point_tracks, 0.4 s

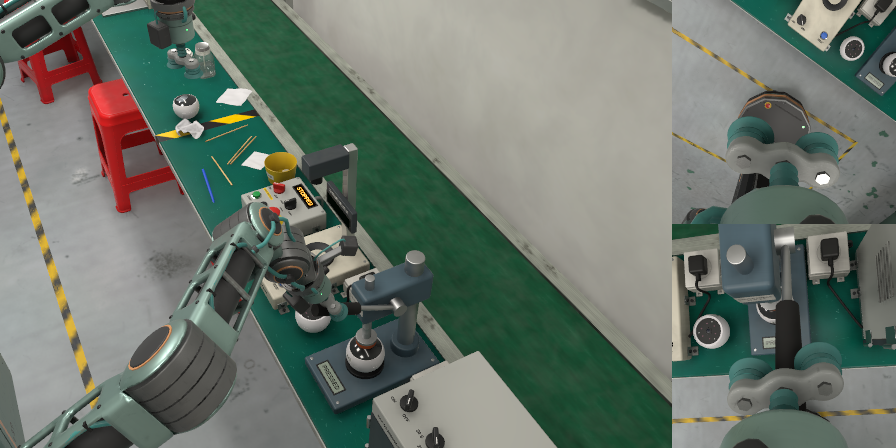R -9 135 1156, 36 47 80, 59 55 -59, 40. L -260 -266 1177, 0 73 69, 73 47 -50, 40. Camera 1192, 1 -73 -69
0: (301.6, 273.4, 1.059)
1: (319.6, 292.1, 1.174)
2: (340.5, 314.1, 1.138)
10: (172.2, 2.0, 1.094)
11: (194.9, 74.4, 1.162)
12: (173.2, 62.1, 1.192)

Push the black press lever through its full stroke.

0: (339.5, 234.4, 1.042)
1: (358.8, 252.5, 1.156)
2: (381.2, 273.5, 1.121)
10: (172.6, 2.2, 1.096)
11: (195.2, 74.5, 1.164)
12: (173.5, 62.2, 1.194)
